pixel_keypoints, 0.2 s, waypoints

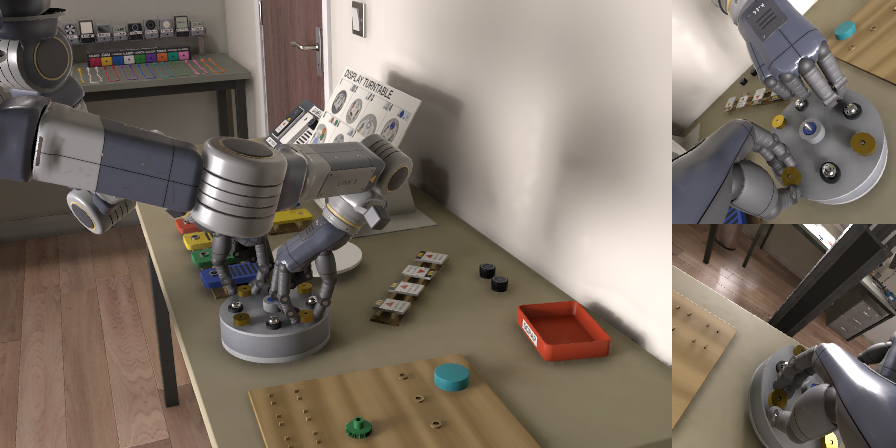R -42 125 1147, 2 93 36, -98 9 -15, 16, tips 16 32 124, 24 65 126, 7 62 124, -10 43 56, -22 42 51. L -142 95 1229, 4 94 35, -98 10 -16, 17, tips 15 -30 125, 24 -63 126, 6 -60 124, -10 -43 56, -22 -41 51. Base. Camera 596, -2 -93 -36

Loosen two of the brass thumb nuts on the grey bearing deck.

R467513501484628498456629504t500497500i500503500m500503500r500500500l501499501 L403482500395591504421591498t500503500i500497500m500496500r500500500l500500500 B500500500
